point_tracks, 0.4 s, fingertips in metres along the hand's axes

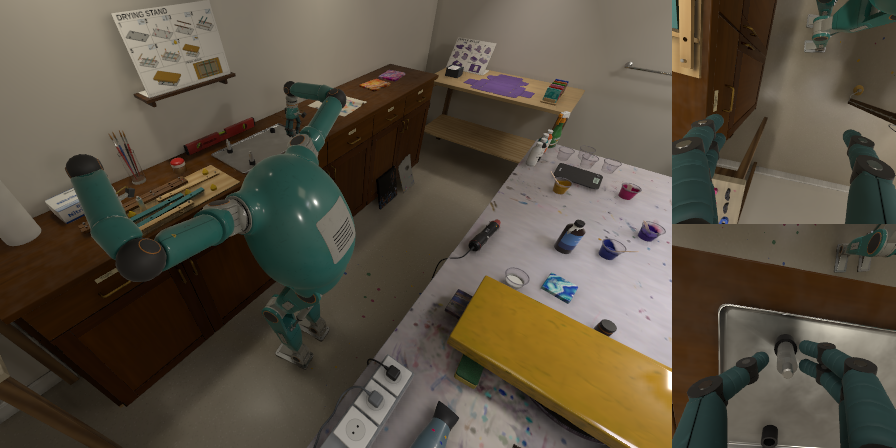R -226 -494 1757, -1 76 65, -46 58 -68, 32, tips 0 -25 145, 12 25 147, -12 24 146. L -612 39 941, -1 74 68, 89 32 -33, 126, tips 0 75 145, 12 -74 146, -12 -74 147. Base. Camera 1007, 0 -74 -67
0: (291.7, 110.5, 1.679)
1: (296.1, 130.4, 1.774)
2: (290.8, 134.1, 1.739)
3 thumb: (0.000, -0.025, 0.145)
4 index: (0.012, 0.025, 0.147)
5 middle: (-0.012, 0.024, 0.146)
10: (106.0, 204.6, 0.860)
11: (142.5, 245.0, 0.917)
12: (108.7, 228.4, 0.965)
13 thumb: (0.000, 0.075, 0.145)
14 index: (0.012, -0.074, 0.146)
15 middle: (-0.012, -0.074, 0.147)
base: (0.000, 0.000, 0.000)

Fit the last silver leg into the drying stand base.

0: (290.7, 104.8, 1.656)
1: (295.3, 125.2, 1.752)
2: (289.8, 128.9, 1.716)
3 thumb: (0.000, -0.026, 0.145)
14 index: (0.012, -0.074, 0.147)
